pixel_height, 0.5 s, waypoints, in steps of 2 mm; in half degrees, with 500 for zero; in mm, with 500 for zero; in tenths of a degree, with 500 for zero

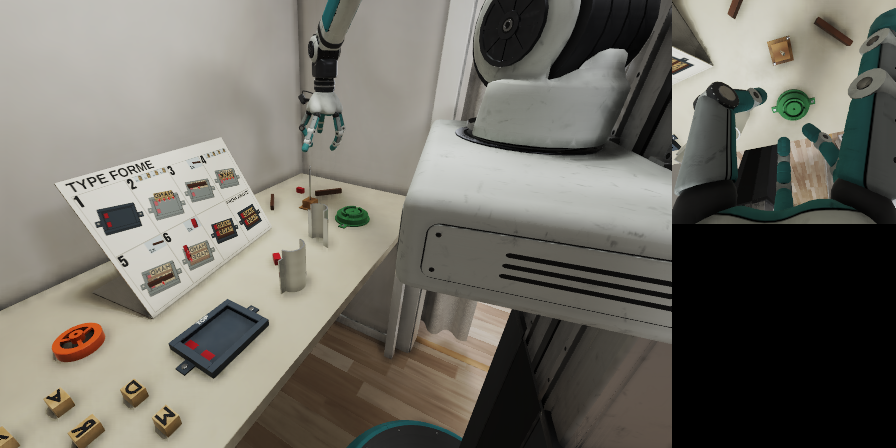R -30 226 953, 1 100 3, 99 0 -14, 58, tips 0 -45 147, 111 -36 131, 19 26 147, -19 26 147, -111 -36 131. Base. Camera 1316, 1 47 88, 100 -2 0

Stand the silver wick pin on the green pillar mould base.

R312152525497501501468t500522499i502499499m491488500r509488500l498499499 B500500500
